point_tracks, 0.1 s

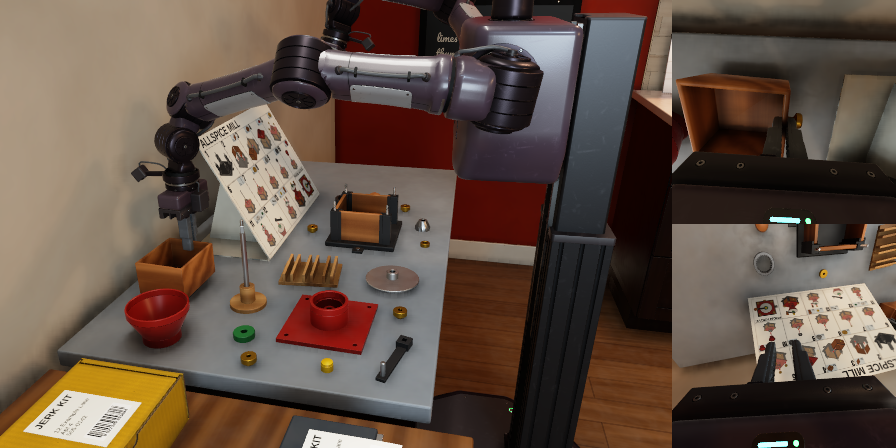R -37 -336 1404, -27 93 25, -20 20 -96, 20. L -297 38 1114, 1 92 40, 28 -38 88, 5. Base. Camera 553, -1 -92 -40
0: (332.9, 44.2, 1.374)
1: (322.2, 91.9, 1.423)
2: (318.7, 91.4, 1.385)
10: (181.7, 185.9, 1.066)
11: (192.1, 239.1, 1.125)
12: (185.7, 244.3, 1.103)
base: (0.000, 0.000, 0.000)

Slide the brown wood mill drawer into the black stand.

0: (333.1, 44.1, 1.374)
1: (322.4, 91.8, 1.423)
2: (318.9, 91.4, 1.385)
10: (180.0, 163.8, 1.049)
11: (190.0, 219.7, 1.105)
12: (184.7, 223.5, 1.087)
